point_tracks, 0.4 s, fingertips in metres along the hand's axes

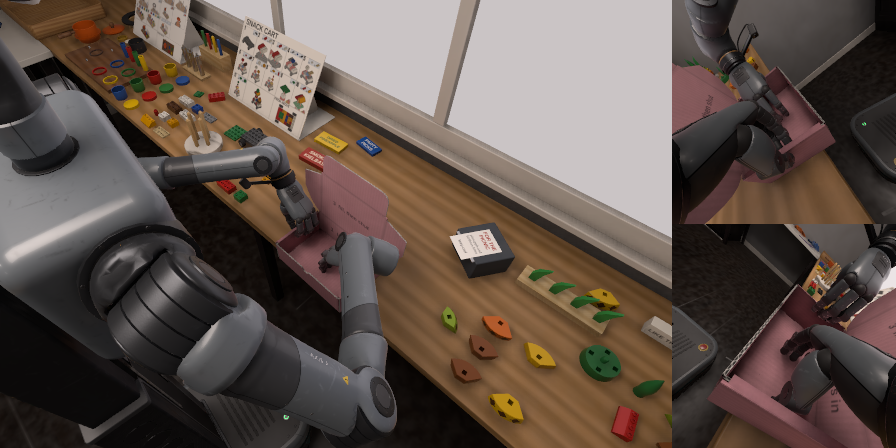R 7 141 1024, 1 61 80, -72 -55 43, 75, tips 17 2 123, 28 93 125, 6 93 125, -17 93 121. L -109 12 1054, -5 60 80, -71 -58 40, 9, tips 17 -34 122, 25 -60 124, 6 -60 124, -14 -61 119. Base. Camera 1710, 0 -62 -79
0: (337.6, 251.1, 0.928)
1: (350.8, 286.9, 1.003)
2: (325.1, 265.2, 1.044)
3 thumb: (0.017, 0.002, 0.123)
4 index: (0.028, 0.093, 0.125)
5 middle: (0.006, 0.093, 0.125)
6 ring: (-0.017, 0.093, 0.121)
10: (293.5, 198.9, 0.958)
11: (291.7, 224.4, 1.060)
12: (298.8, 230.7, 1.048)
13 thumb: (0.017, -0.034, 0.122)
14 index: (0.025, -0.060, 0.124)
15 middle: (0.006, -0.060, 0.124)
16 ring: (-0.014, -0.061, 0.119)
base: (0.000, 0.000, 0.000)

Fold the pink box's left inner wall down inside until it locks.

0: (337.3, 253.1, 0.933)
1: (351.3, 289.7, 1.005)
2: (324.7, 267.7, 1.049)
3 thumb: (0.017, -0.001, 0.123)
4 index: (0.028, 0.092, 0.124)
5 middle: (0.006, 0.093, 0.126)
6 ring: (-0.016, 0.093, 0.121)
10: (291.2, 186.0, 0.950)
11: (284.8, 212.5, 1.051)
12: (296.8, 223.0, 1.032)
13 thumb: (0.017, -0.023, 0.123)
14 index: (0.026, -0.069, 0.125)
15 middle: (0.006, -0.069, 0.124)
16 ring: (-0.015, -0.071, 0.120)
